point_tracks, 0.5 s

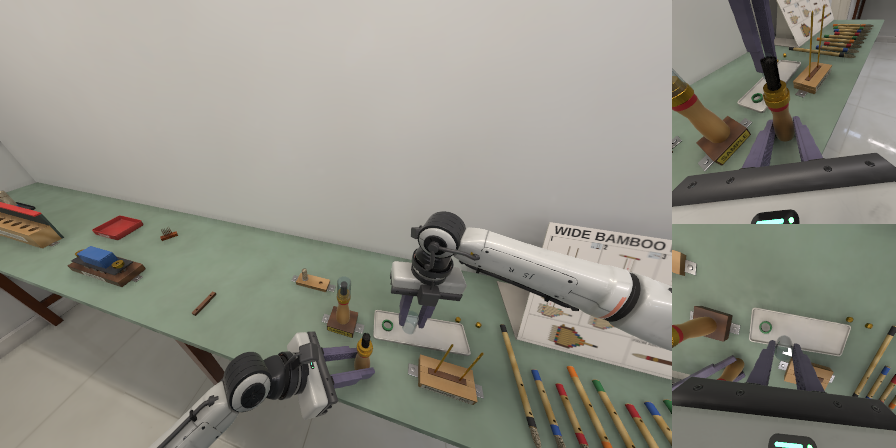R 177 224 524, 1 80 60, 99 8 -12, 32. L 60 311 503, 77 26 58, 37 56 -74, 34. Base. Camera 574, 0 -80 -60
0: (421.9, 286.4, 0.452)
1: (399.3, 317.3, 0.527)
2: (422.1, 320.2, 0.521)
10: (318.2, 368.2, 0.433)
11: (367.6, 374.4, 0.483)
12: (356.4, 349.8, 0.523)
base: (0.000, 0.000, 0.000)

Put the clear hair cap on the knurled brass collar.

0: (421.7, 282.2, 0.391)
1: (397.7, 321.8, 0.459)
2: (419.9, 317.2, 0.467)
10: (318.2, 368.5, 0.434)
11: (366.1, 372.5, 0.488)
12: (357.1, 352.5, 0.521)
